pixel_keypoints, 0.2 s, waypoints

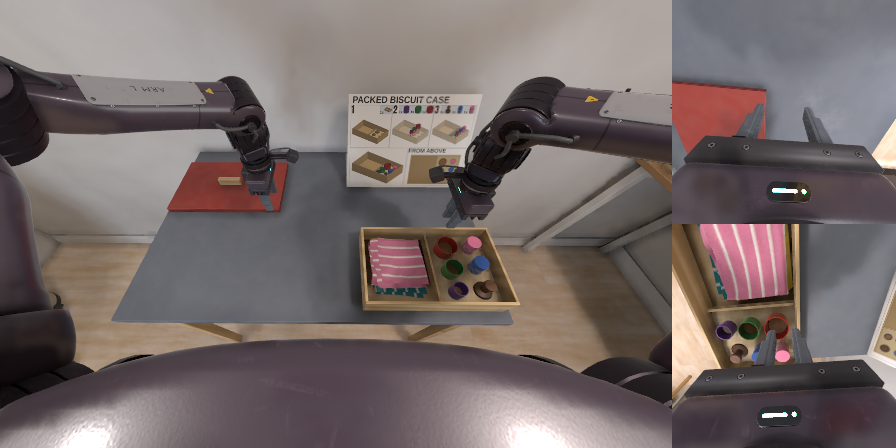R 287 -13 564, 0 56 83, 0 -83 56, 22. L -189 -76 650, 0 56 83, 0 83 -56, 56. Base. Head 0 56. Camera 624, 0 -56 -83

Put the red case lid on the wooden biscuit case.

R636441500615501500610481500 L423412501432475500437445500 B536544499
